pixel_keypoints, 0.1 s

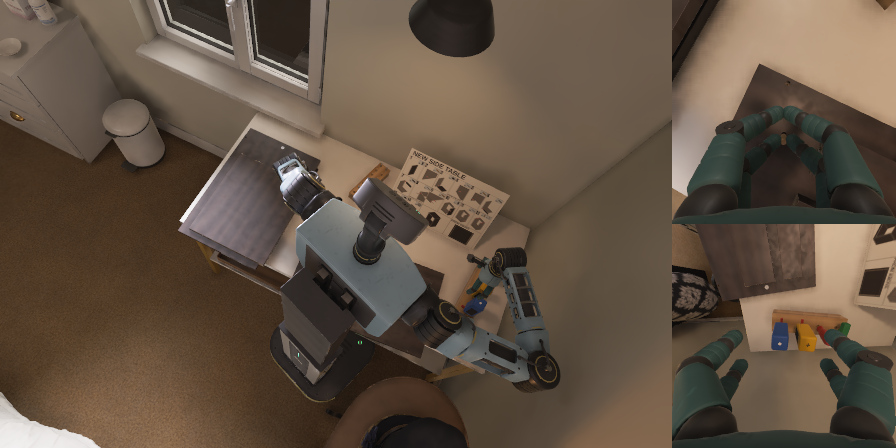R 472 187 1432, -8 40 91, 47 -79 39, 85, tips 19 -50 131, 19 50 131, -19 50 131, -19 -51 131. L -41 66 1772, -11 -1 99, 99 -4 11, 0, tips 19 6 130, 19 -7 130, -19 -10 132, -19 10 132. Base. Camera 2448, 8 -40 -91

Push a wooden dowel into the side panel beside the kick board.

R657567500637602501647566499t500500500i500500500m500500500r500500500 L492526503491524503486524503t500498500i500504499m500507497r500493497 B500500500
